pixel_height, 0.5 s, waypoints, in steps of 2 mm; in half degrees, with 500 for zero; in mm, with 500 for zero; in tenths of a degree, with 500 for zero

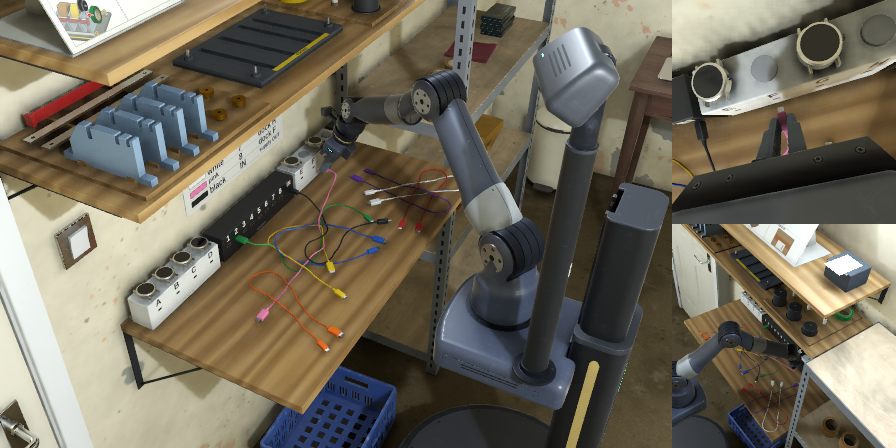R -43 1112 1736, -39 89 21, 50 1 87, 12. Base. Camera 2085, -1 60 80, 100 1 0

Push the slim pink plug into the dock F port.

R323165486500500500488 B500500500
